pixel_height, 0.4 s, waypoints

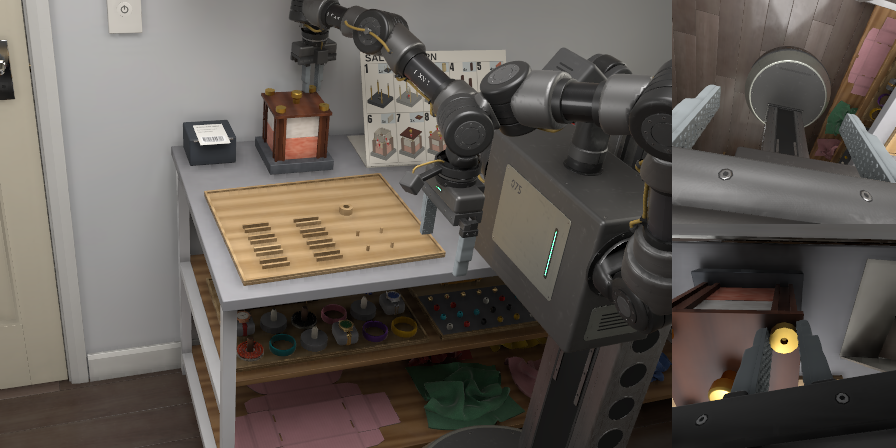R -1 804 2003, 0 100 0, 85 0 53, 24. L 221 674 1061, 0 100 0, -33 0 94, 110. Base. Camera 982, 4 52 85, 100 -8 0

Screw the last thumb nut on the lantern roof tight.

R310086177500461500510 L443246307 B500500500
